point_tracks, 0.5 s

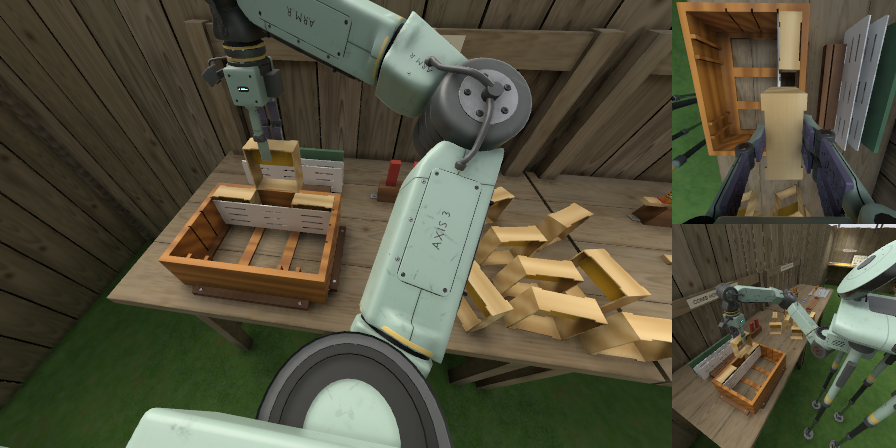R -142 -167 476, 1 66 75, 13 -74 66, 39. Base. Head 8 49. Camera 518, 0 -66 -75
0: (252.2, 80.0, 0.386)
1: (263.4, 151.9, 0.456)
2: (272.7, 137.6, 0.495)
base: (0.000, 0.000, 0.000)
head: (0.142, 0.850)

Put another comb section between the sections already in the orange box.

0: (240.7, 90.3, 0.411)
1: (253.3, 156.3, 0.484)
2: (262.1, 143.2, 0.519)
